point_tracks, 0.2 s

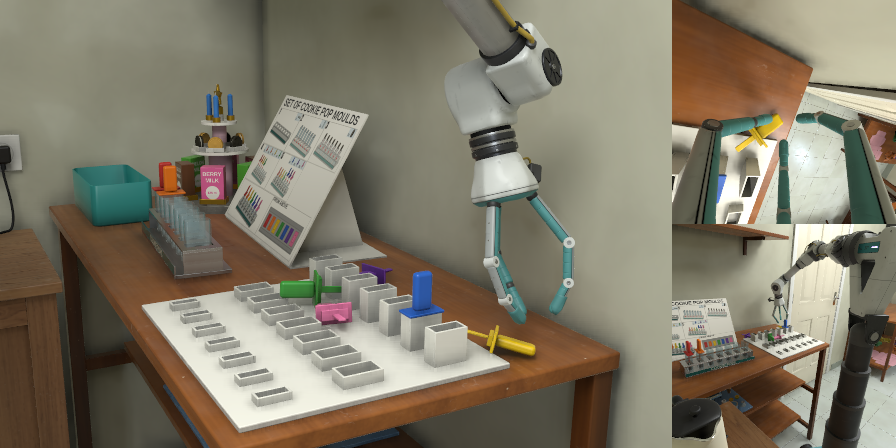R 251 110 1021, 22 97 0, 27 -6 -96, 42, tips 0 -27 200, 24 14 199, -24 13 199. Base. Camera 419, 0 -97 -25
0: (509.0, 217.9, 1.021)
1: (517.9, 307.5, 1.051)
2: (542.3, 309.7, 0.991)
3: (0.000, -0.027, 0.200)
4: (0.024, 0.014, 0.199)
5: (-0.024, 0.013, 0.199)
base: (0.000, 0.000, 0.000)

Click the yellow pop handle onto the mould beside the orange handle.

0: (510.2, 217.6, 1.020)
1: (520.9, 306.6, 1.052)
2: (540.4, 310.5, 0.990)
3: (0.000, -0.028, 0.199)
